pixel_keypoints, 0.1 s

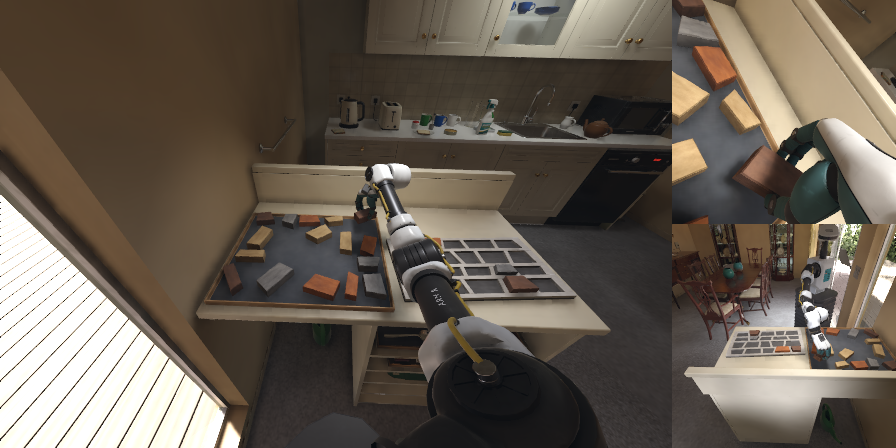R 114 -43 875, -2 79 61, -53 -53 66, 36, tips 15 21 124, 24 73 125, 6 73 125, -10 41 57, -22 41 52. Base. Head -38 36. Camera 1463, 2 -79 -61

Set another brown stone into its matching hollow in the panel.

R531440497532485503526478492t503534488i498482495m500483494r499501499l500501499 B500500500 E501500
